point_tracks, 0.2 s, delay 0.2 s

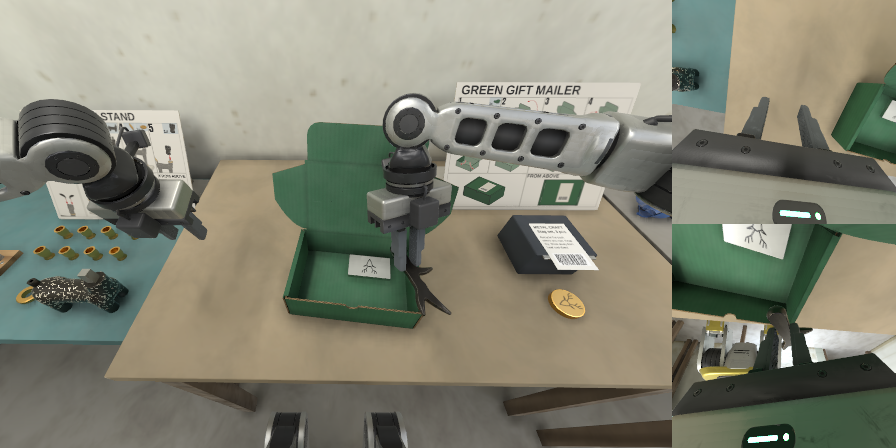R 115 57 406, 11 89 44, 93 -25 27, 18. L -257 14 431, 0 44 90, 100 1 0, 40. Base. Head 0 49. Camera 485, 0 -66 -75
0: (407.9, 187.3, 0.353)
1: (396.5, 261.8, 0.401)
2: (416.4, 255.1, 0.411)
10: (134.3, 192.4, 0.324)
11: (202.2, 231.1, 0.431)
12: (166.9, 230.9, 0.431)
base: (0.000, 0.000, 0.000)
head: (0.000, 0.851)

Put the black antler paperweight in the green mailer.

0: (328.8, 208.2, 0.369)
1: (356.4, 268.9, 0.422)
2: (361.9, 260.1, 0.433)
10: (134.1, 192.5, 0.324)
11: (202.1, 231.2, 0.431)
12: (166.9, 231.0, 0.431)
